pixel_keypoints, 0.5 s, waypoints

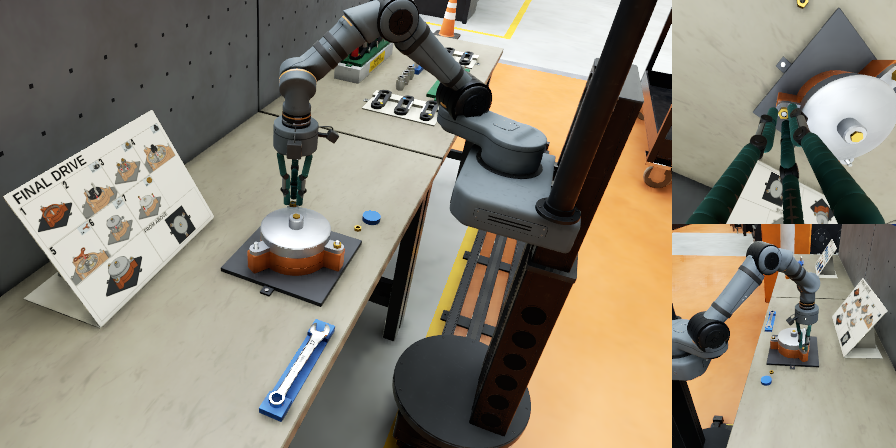R -103 -64 1305, -8 81 58, 87 34 -36, 19. Base. Camera 818, 8 -81 -58

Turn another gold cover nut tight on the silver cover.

R458394500451462490463457511 B500500500
